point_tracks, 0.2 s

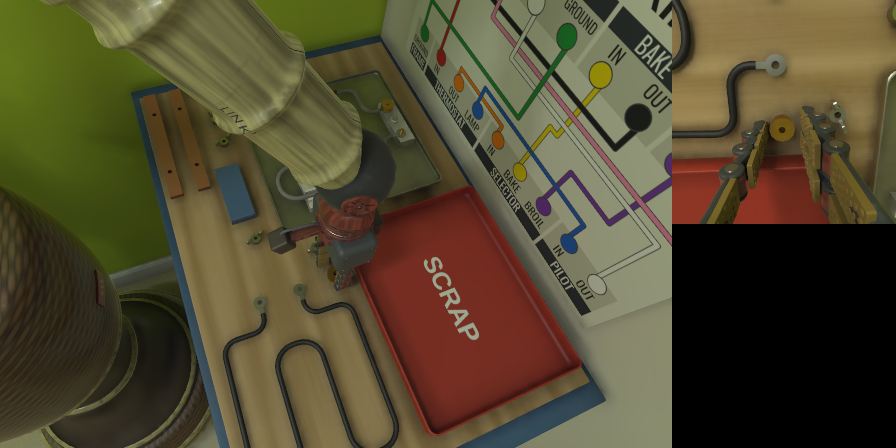R 0 71 652, -6 44 89, -37 -84 39, 32. Camera 651, 7 -44 -89
0: (340.6, 236.6, 0.545)
1: (341.1, 283.3, 0.642)
2: (328.7, 253.7, 0.663)

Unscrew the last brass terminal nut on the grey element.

0: (341.8, 234.0, 0.536)
1: (342.1, 281.7, 0.633)
2: (329.5, 251.8, 0.653)
